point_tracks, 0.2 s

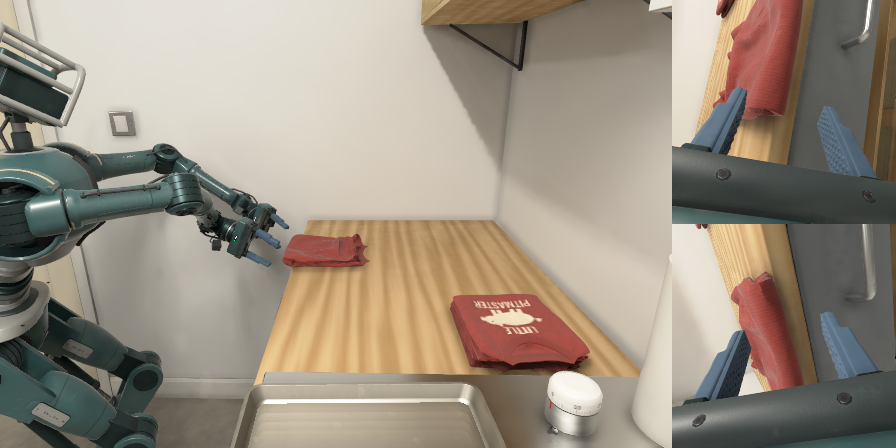R -190 84 1253, 89 45 -10, -40 86 31, 63. L -179 39 1386, 71 51 -49, -40 86 32, 64. Base. Camera 1329, -1 -95 -32
0: (234.4, 232.9, 1.266)
1: (275.0, 239.5, 1.240)
2: (264.8, 263.4, 1.267)
10: (256.8, 216.3, 1.445)
11: (275.1, 245.9, 1.399)
12: (284.4, 223.8, 1.372)
base: (0.000, 0.000, 0.000)

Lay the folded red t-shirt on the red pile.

0: (238.2, 234.2, 1.263)
1: (278.9, 240.9, 1.238)
2: (268.7, 264.7, 1.264)
10: (259.0, 217.5, 1.437)
11: (277.5, 247.3, 1.392)
12: (286.9, 225.2, 1.365)
